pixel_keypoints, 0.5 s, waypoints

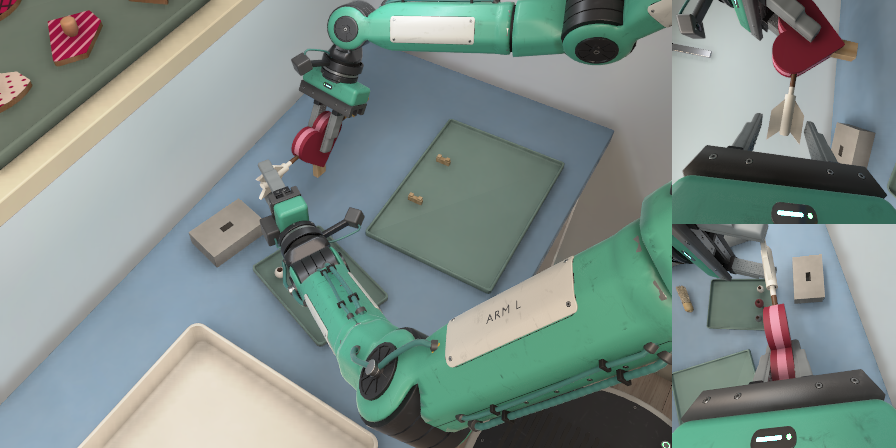R -29 -145 1212, -28 83 48, -76 -49 42, 23. L -110 -67 1140, -42 -70 58, 4 63 78, 62. Base. Camera 1033, -3 -61 -79

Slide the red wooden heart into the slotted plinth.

R502280500487379504479371496 L463523493438471495431419491 B500500500
